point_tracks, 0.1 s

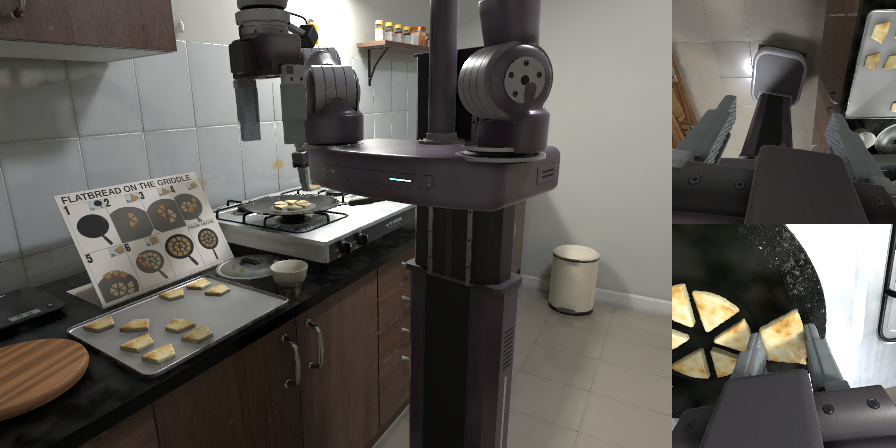R -86 -131 1538, 12 93 35, 59 -35 73, 42. L -89 -124 621, 4 96 26, -67 -17 72, 94. Base. Camera 464, -4 -96 -26
0: (304.6, 149.7, 1.496)
1: (303.9, 187.2, 1.515)
2: (315.3, 181.9, 1.560)
10: (263.5, 38.5, 0.590)
11: (248.0, 131.3, 0.662)
12: (295.8, 133.3, 0.580)
base: (0.000, 0.000, 0.000)

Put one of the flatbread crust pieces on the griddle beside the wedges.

0: (305.3, 151.9, 1.498)
1: (304.9, 189.1, 1.519)
2: (315.5, 184.1, 1.561)
10: (263.5, 38.5, 0.590)
11: (248.0, 131.2, 0.662)
12: (295.7, 133.3, 0.580)
